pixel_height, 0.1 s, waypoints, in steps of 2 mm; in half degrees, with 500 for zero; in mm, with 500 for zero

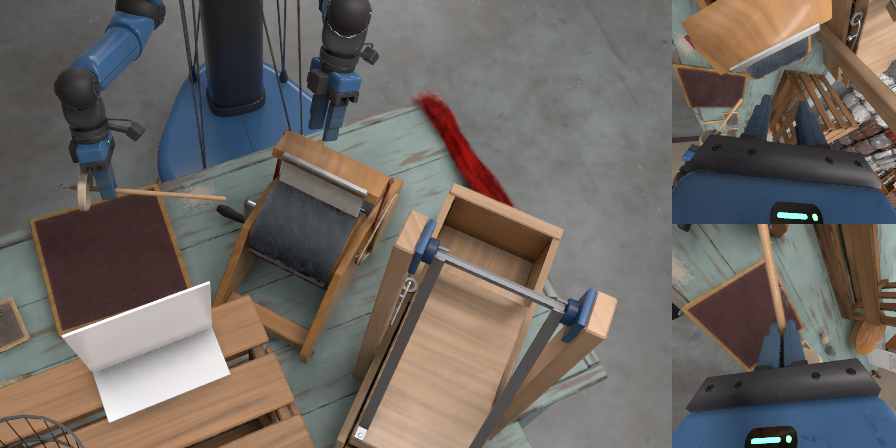R -333 1407 783, 16 89 -43, 4 -44 -90, 8. L 75 1244 841, -13 86 -49, 54 -35 -77, 36. Camera 2336, 7 89 46, 100 -8 0

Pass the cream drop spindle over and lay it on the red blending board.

R087202429499526506493 L323127547500499501500
